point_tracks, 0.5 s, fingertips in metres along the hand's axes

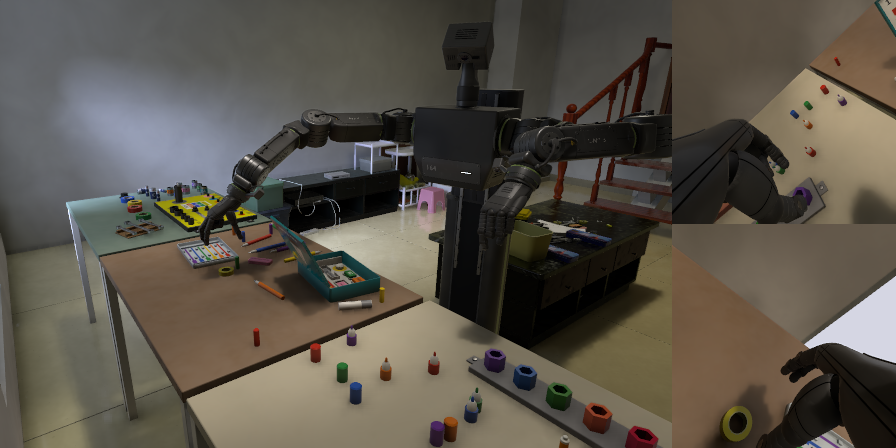R -306 39 1211, 0 95 31, -91 13 -40, 79, tips 12 -9 104, 20 83 105, 5 83 105, -8 34 55, -18 33 50. L 300 35 859, 0 95 30, 80 -18 58, 19, tips 12 -17 104, 13 -61 105, 5 -37 62, -8 -34 55, -18 -32 50. Base. Camera 517, 0 -95 -31
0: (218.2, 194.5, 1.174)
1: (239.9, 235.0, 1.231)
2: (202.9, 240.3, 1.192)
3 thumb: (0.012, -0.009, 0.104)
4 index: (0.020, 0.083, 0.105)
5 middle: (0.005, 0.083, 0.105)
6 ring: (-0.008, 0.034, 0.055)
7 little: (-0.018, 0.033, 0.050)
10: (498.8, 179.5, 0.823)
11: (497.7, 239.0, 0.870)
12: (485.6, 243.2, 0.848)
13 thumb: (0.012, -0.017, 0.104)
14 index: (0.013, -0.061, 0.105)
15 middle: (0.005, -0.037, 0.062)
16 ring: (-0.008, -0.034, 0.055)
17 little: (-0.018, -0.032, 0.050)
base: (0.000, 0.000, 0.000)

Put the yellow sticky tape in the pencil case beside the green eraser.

0: (219.0, 201.7, 1.179)
1: (236.1, 242.4, 1.231)
2: (208.5, 246.5, 1.201)
3 thumb: (0.013, 0.006, 0.104)
4 index: (0.020, 0.072, 0.105)
5 middle: (0.005, 0.072, 0.105)
10: (498.8, 179.5, 0.823)
11: (497.8, 239.0, 0.870)
12: (485.6, 243.2, 0.848)
13 thumb: (0.012, -0.018, 0.104)
17 little: (-0.017, -0.032, 0.049)
